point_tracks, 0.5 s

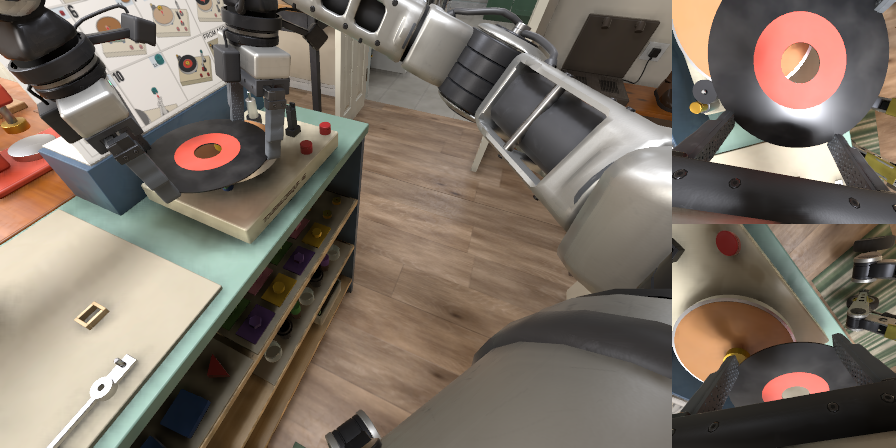R -123 -138 459, -16 75 65, 60 59 -54, 106. L -239 -73 401, 16 56 81, 61 59 -53, 106. Base. Head -32 48. Camera 389, 0 -67 -74
0: (251.7, 40.5, 0.382)
1: (235.1, 114.2, 0.493)
2: (273.5, 150.7, 0.425)
10: (74.9, 80.9, 0.303)
11: (168.0, 193.0, 0.367)
12: (139.9, 144.8, 0.434)
base: (0.000, 0.000, 0.000)
head: (-0.558, 0.836)

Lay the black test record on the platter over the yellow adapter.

0: (248.8, 40.1, 0.380)
1: (232.3, 114.3, 0.490)
2: (271.2, 150.8, 0.423)
10: (73.1, 80.2, 0.302)
11: (167.4, 192.4, 0.366)
12: (139.6, 144.3, 0.433)
base: (0.000, 0.000, -0.054)
head: (-0.555, 0.836)
